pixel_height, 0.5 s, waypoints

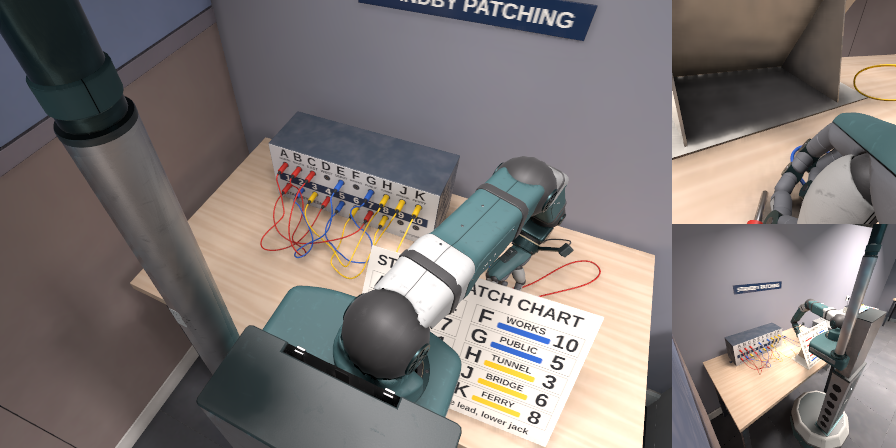R 361 951 550, 9 85 -51, -98 -1 -19, 0, tips 18 40 106, 20 51 108, 6 44 71. Base. Camera 963, -3 76 65, 100 5 0

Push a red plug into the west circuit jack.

R503307000500501500500t500502499i500498499m500500498
